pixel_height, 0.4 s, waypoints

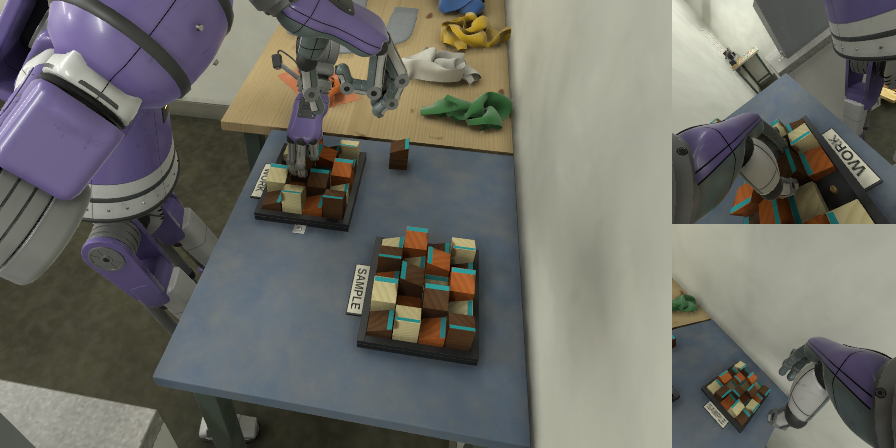R 11 321 505, 1 100 0, 100 -1 5, 51, tips 15 14 124, 24 80 126, 6 80 125, -10 40 66. L -71 666 831, 0 100 1, 19 -1 98, 33, tips 15 -22 124, 24 -70 125, 7 -70 125, -10 -43 56. Base. Camera 730, -1 71 70, 100 1 0

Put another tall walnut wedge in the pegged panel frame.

R347101410500500500499i500500500r500500499 L302163060500500500487t500498500i500501499m500501499r499500500 B500500500
